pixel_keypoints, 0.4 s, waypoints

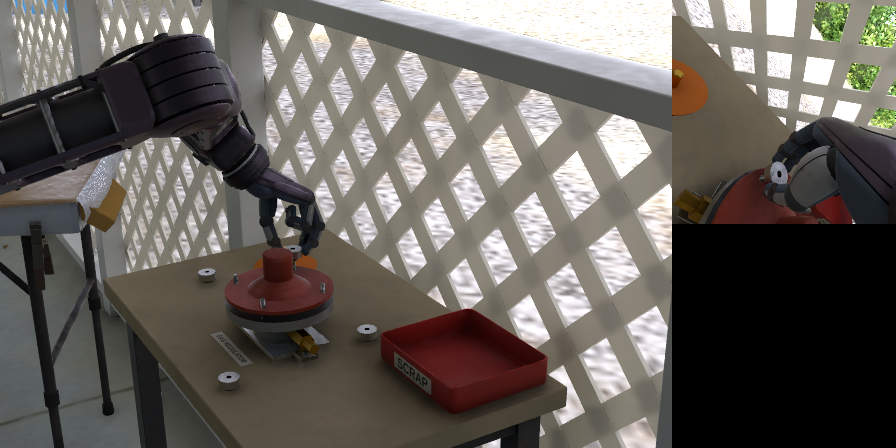R -58 31 1335, 10 97 21, 93 -16 34, 19, tips 13 23 105, 20 54 105, 5 54 105, -9 35 47, -18 36 43. Base. Camera 613, -3 -93 -36

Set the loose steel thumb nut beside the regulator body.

R448387505449522507466517504t500510498i500495499m500495498r500500500l500500500 B500500500
